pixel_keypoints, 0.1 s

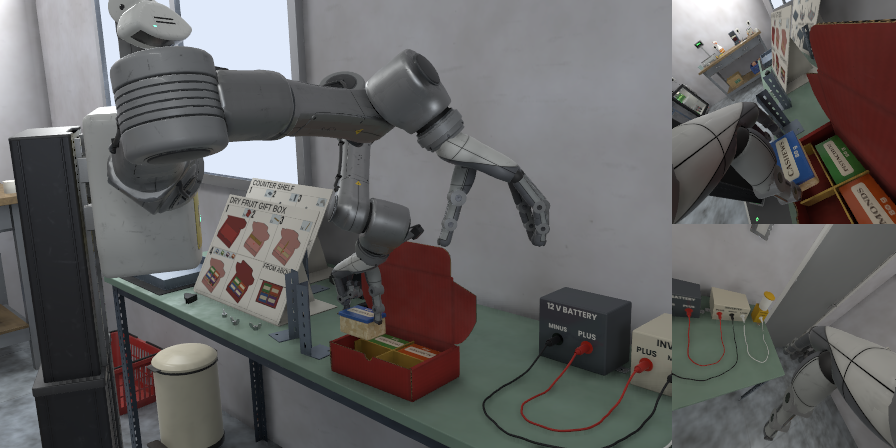R 209 15 963, 5 98 22, 99 -3 -10, 104, tips 9 -10 133, 25 112 135, 7 113 135, -11 113 131. L 52 174 1417, 12 95 29, 69 13 -71, 53, tips 11 -3 134, 17 -96 136, 7 -48 68, -11 -47 60. Base. Camera 613, -5 -98 -22

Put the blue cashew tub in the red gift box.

R651384500t500500500i500500500m500500500r500500500 L519555505536643509516634501t500485501i500513500m500500500r500500500
